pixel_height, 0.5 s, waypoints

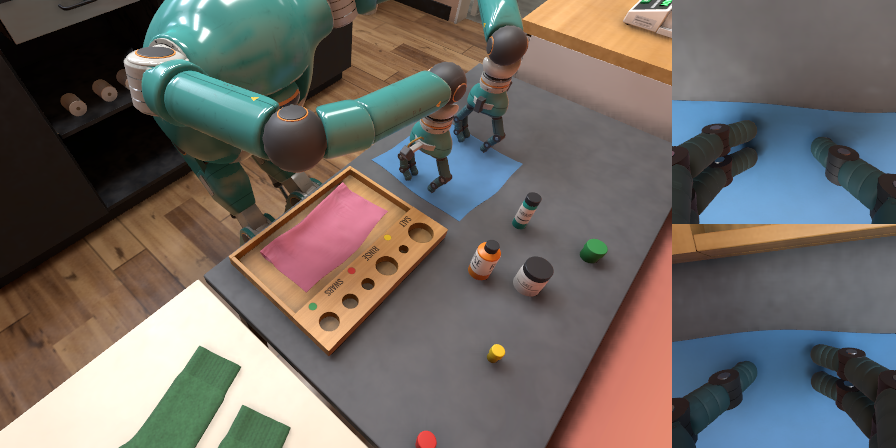R 192 634 625, 0 100 0, -68 0 73, 40, tips 0 -29 145, 12 28 146, -12 28 147. L 336 635 757, 1 100 0, 68 0 -74, 40, tips 0 29 146, 12 -28 146, -12 -28 147. Base. Camera 654, 0 79 62, 100 -1 0

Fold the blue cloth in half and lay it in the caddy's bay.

R420179015500500500478t500512500i500489500m500488500 L472140014500500500478t500487500i500511501m500511500 B500500500
